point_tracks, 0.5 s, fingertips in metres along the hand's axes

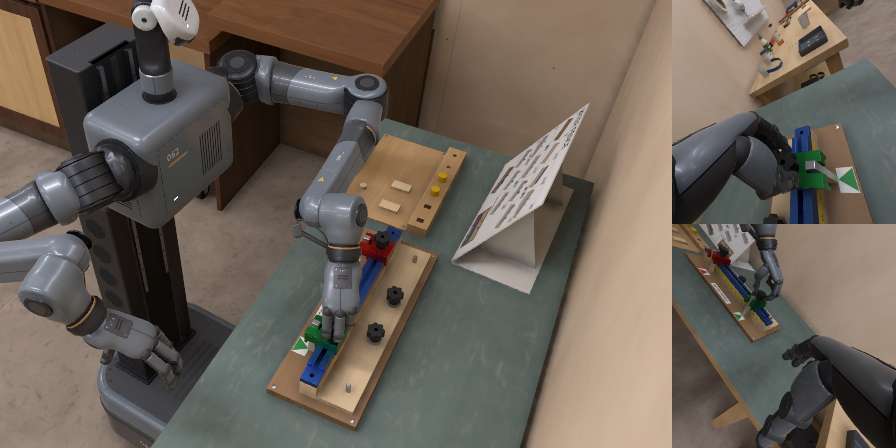R -327 232 1161, -6 71 70, 99 11 -2, 96, tips 17 -13 122, 29 106 123, 6 107 125, -18 107 121. L -9 192 1327, -6 71 70, -3 -70 71, 27, tips 20 -24 124, 25 -68 125, 6 -68 125, -13 -40 60. Camera 1179, 6 -71 -70
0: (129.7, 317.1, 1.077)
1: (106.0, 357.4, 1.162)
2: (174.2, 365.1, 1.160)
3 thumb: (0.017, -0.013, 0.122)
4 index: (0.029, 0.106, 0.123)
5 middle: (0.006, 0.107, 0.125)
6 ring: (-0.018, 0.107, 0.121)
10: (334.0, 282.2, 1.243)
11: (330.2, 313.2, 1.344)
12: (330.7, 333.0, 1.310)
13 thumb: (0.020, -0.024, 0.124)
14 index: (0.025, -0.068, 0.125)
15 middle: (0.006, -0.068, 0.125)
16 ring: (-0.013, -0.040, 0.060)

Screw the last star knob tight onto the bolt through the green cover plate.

0: (128.8, 317.2, 1.077)
1: (105.2, 357.6, 1.162)
2: (173.5, 365.2, 1.160)
4 index: (0.029, 0.106, 0.124)
10: (333.4, 282.0, 1.243)
11: (331.0, 316.6, 1.338)
12: (328.8, 329.4, 1.316)
13 thumb: (0.015, -0.037, 0.121)
14 index: (0.024, -0.061, 0.123)
15 middle: (0.006, -0.061, 0.122)
16 ring: (-0.013, -0.041, 0.058)
